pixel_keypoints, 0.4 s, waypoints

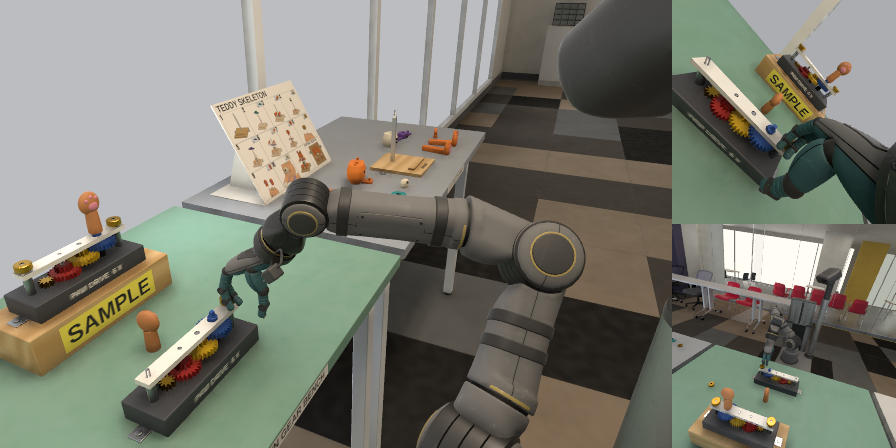R -142 130 762, 0 89 45, -90 -20 38, 39, tips 13 11 105, 20 65 105, 4 60 103. Base. Camera 548, 0 -90 -44

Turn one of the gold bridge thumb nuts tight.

R387523504412630501378615505t500500500i500503500m503513503 B500500500
